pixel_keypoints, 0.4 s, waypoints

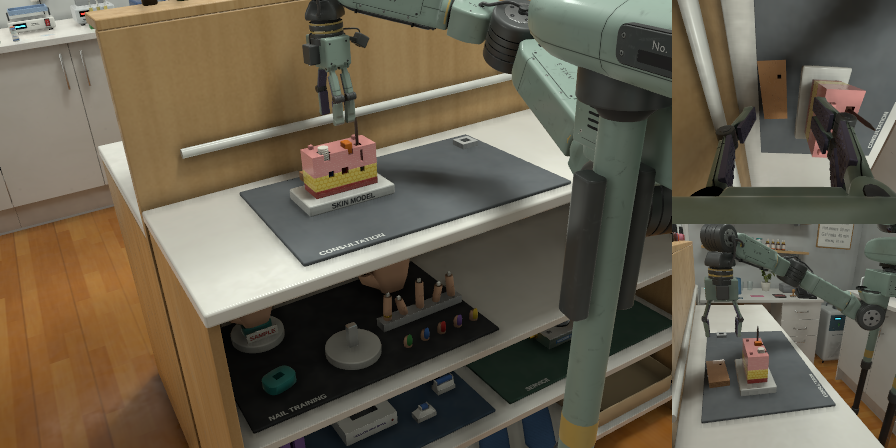R -4 -223 1259, 9 89 45, 47 36 -81, 71. Base. Camera 525, -8 -89 -45

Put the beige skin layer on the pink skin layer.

R494314552489388548510406553 B500500500
